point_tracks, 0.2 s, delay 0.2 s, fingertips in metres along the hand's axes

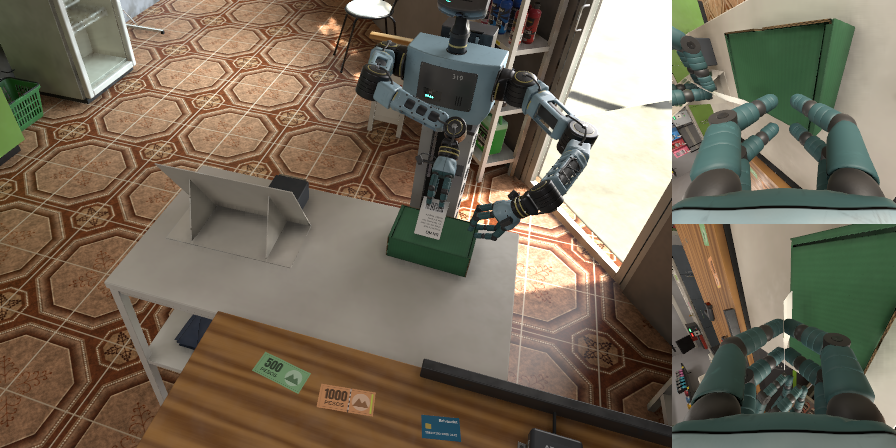R 291 -62 1520, -26 97 0, 23 7 97, 0, tips 18 -6 130, 19 5 129, -19 6 129, -19 -5 130. L 406 10 1503, -64 37 67, 68 68 27, 11, tips 19 14 131, 19 -14 131, -19 -14 131, -19 14 131. Base. Camera 2022, 2 -73 -68
0: (445.2, 162.1, 1.521)
1: (434.3, 201.3, 1.511)
2: (434.6, 202.0, 1.530)
3 thumb: (0.018, -0.006, 0.130)
4 index: (0.019, 0.005, 0.129)
5 middle: (-0.019, 0.006, 0.129)
6 ring: (-0.019, -0.005, 0.130)
10: (511.5, 210.2, 1.422)
11: (478.7, 230.0, 1.507)
12: (472.1, 222.6, 1.498)
13 thumb: (0.019, 0.014, 0.131)
14 index: (0.019, -0.014, 0.131)
15 middle: (-0.019, -0.014, 0.131)
16 ring: (-0.019, 0.014, 0.131)
base: (0.000, 0.000, 0.000)

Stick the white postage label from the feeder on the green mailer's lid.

0: (444.4, 161.8, 1.521)
1: (433.5, 201.0, 1.511)
2: (433.8, 201.7, 1.531)
3 thumb: (0.018, 0.008, 0.123)
4 index: (0.019, -0.012, 0.120)
5 middle: (-0.019, -0.012, 0.120)
6 ring: (-0.019, 0.017, 0.117)
10: (511.4, 210.2, 1.422)
11: (478.8, 230.0, 1.507)
12: (472.0, 222.5, 1.498)
15 middle: (-0.019, -0.015, 0.131)
